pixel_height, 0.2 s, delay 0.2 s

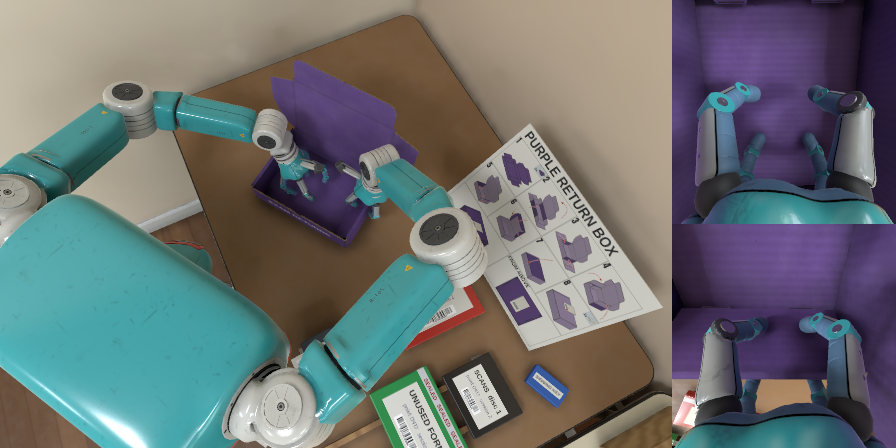R 76 976 400, -5 100 4, 97 4 26, 49, tips 0 -32 123, 31 0 123, 0 31 123, -31 0 123. L -75 991 451, 35 91 -21, 19 -28 -94, 71, tips 0 42 123, 41 0 123, 0 -43 123, -42 0 123. Base. Camera 1018, -1 94 33, 100 1 0

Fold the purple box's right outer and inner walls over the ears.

R368200041500500500488t500505498i493500498m500493498r507500498 L308187014499500500519t500500500i500500500m500480500r483500500 B500500500
